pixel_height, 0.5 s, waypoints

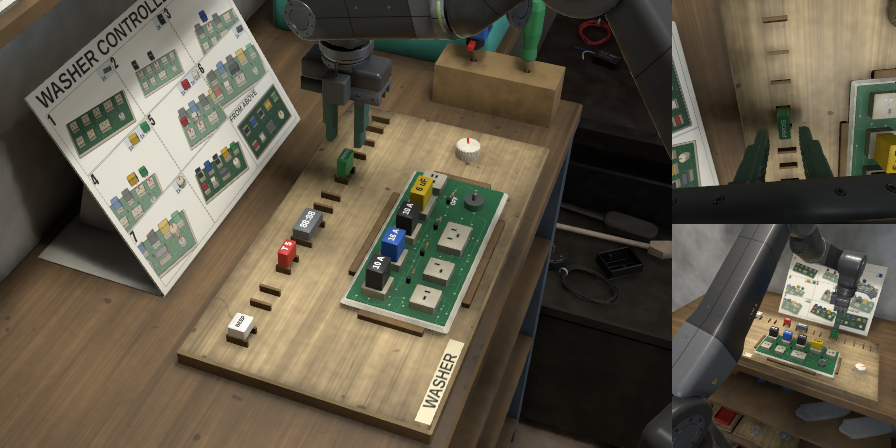R 16 819 1129, 0 100 0, 93 0 -38, 30. Base. Camera 918, 0 66 75, 100 0 0

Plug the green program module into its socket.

R344157059500500500500 B500500500
